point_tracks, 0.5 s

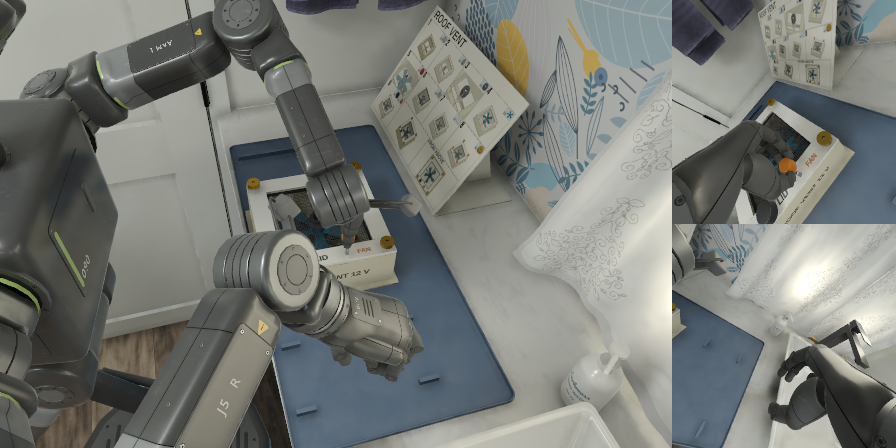R 38 154 616, -2 68 73, 99 -7 10, 38, tips 16 20 125, 24 74 125, 6 73 125, -10 40 66, -21 40 59. L 22 19 913, -2 67 74, -8 74 -67, 14, tips 14 -31 124, 24 -59 125, 6 -60 124, -10 -43 56, -22 -42 51. Base. Camera 822, 2 -68 -74
0: (375.0, 294.9, 0.528)
1: (342.7, 356.3, 0.613)
2: (391.6, 351.4, 0.619)
3: (0.016, 0.020, 0.125)
4: (0.024, 0.074, 0.125)
5: (0.006, 0.073, 0.125)
6: (-0.010, 0.040, 0.066)
7: (-0.021, 0.040, 0.059)
10: (350.4, 183.4, 0.824)
11: (347.0, 241.0, 0.901)
12: (348.2, 226.4, 0.924)
13: (0.014, -0.031, 0.124)
14: (0.024, -0.059, 0.125)
15: (0.006, -0.060, 0.124)
16: (-0.010, -0.043, 0.056)
17: (-0.022, -0.042, 0.051)
base: (0.000, 0.000, 0.000)

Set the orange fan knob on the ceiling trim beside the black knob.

0: (375.0, 293.8, 0.529)
1: (342.6, 355.4, 0.614)
2: (391.9, 350.5, 0.619)
3: (0.016, 0.019, 0.125)
4: (0.024, 0.074, 0.126)
7: (-0.022, 0.040, 0.058)
10: (349.1, 189.5, 0.823)
11: (346.4, 243.7, 0.905)
12: (347.2, 235.0, 0.919)
13: (0.015, -0.039, 0.122)
14: (0.023, -0.055, 0.123)
15: (0.006, -0.056, 0.123)
17: (-0.021, -0.042, 0.051)
